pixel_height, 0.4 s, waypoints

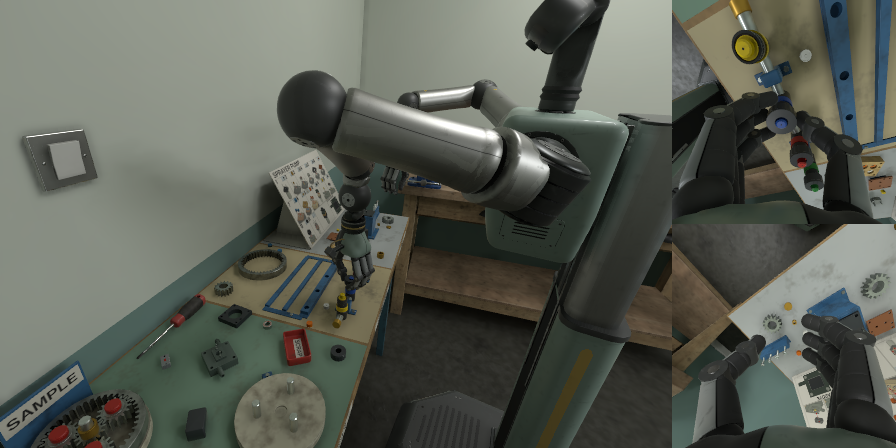R 245 379 1180, 1 100 1, -74 1 -67, 43, tips 0 -31 145, 23 28 146, 0 29 147, -23 29 146. L 51 479 696, 0 100 -1, -71 0 71, 28, tips 0 21 144, 23 -16 145, 0 -25 147, -23 -15 145. Base. Camera 553, 1 42 91, 100 -3 0

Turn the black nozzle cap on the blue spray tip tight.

R395187174500499501499t500500500i500501500m500500500r500500500 L350278075500598499486t500491497i500501500m500510497r500501500 B500500500
